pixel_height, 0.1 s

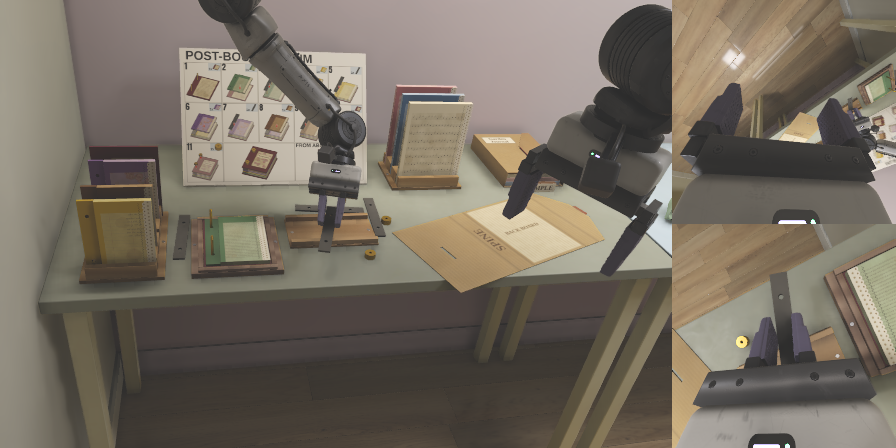R 44 615 960, -7 71 -70, -100 -1 9, 21. L 251 304 488, -17 99 -2, -76 -12 64, 94. Base. Camera 693, 5 54 84, 100 -9 0

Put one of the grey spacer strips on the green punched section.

R299214084500492500496 L564229389
